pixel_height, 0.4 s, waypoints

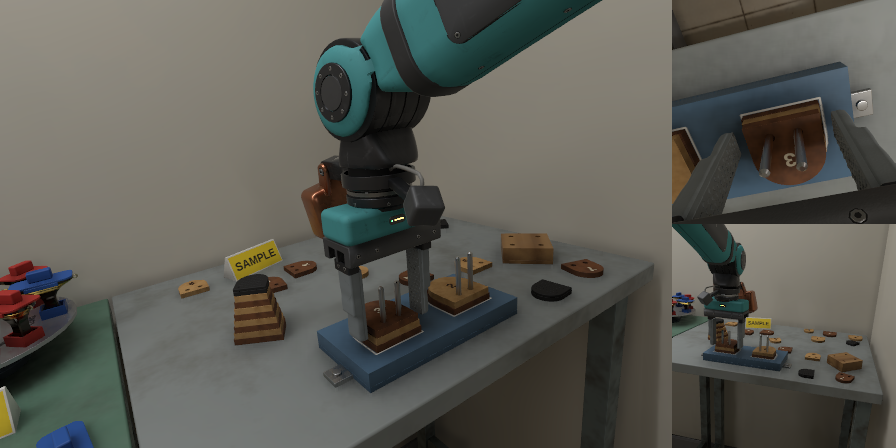R 32 212 382, 0 100 0, -85 0 -52, 70. Camera 263, -3 28 96, 99 11 0

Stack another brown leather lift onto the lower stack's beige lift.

R384255094500515500500
